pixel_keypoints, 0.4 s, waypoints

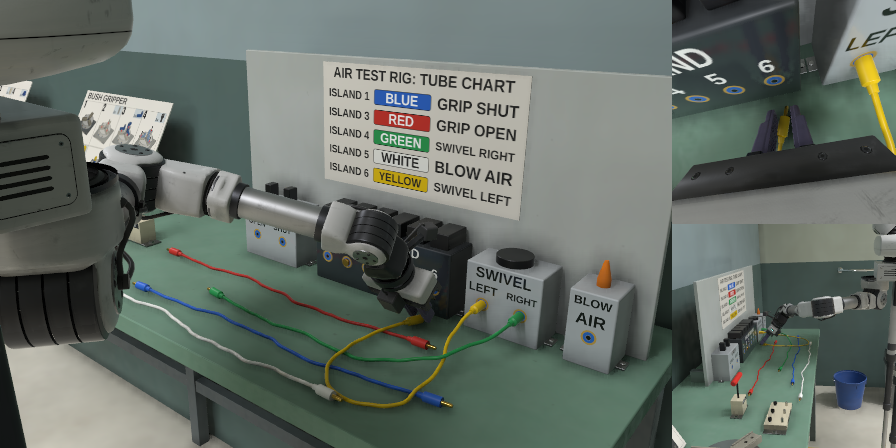R 141 147 1101, 40 57 72, 77 22 -61, 20. Base. Camera 521, -1 -95 -33

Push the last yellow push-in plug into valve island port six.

R555576492 B500500500
